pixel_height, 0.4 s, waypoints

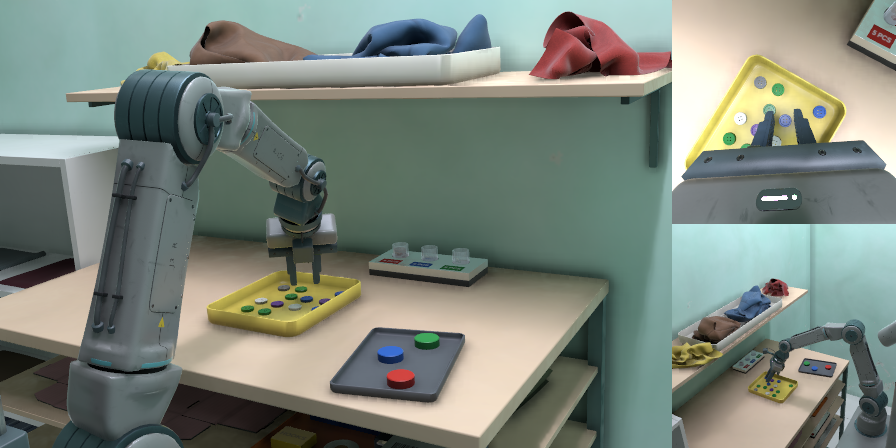R -79 403 1283, -3 87 49, 100 0 7, 28. Base. Camera 451, -2 24 97, 100 6 0

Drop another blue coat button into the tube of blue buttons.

R305290021500500501500 B500500500
